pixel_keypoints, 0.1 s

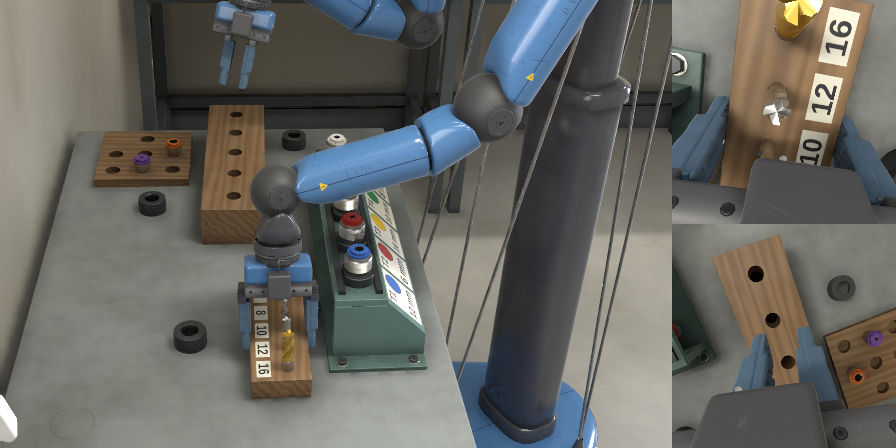R -174 -246 1641, -21 94 26, -98 -21 -3, 23. L -84 166 1415, -1 95 31, -99 2 -10, 84. Base. Camera 947, 4 -84 -54

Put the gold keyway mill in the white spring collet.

R411178500 L430549497400665498462663497 B500500500
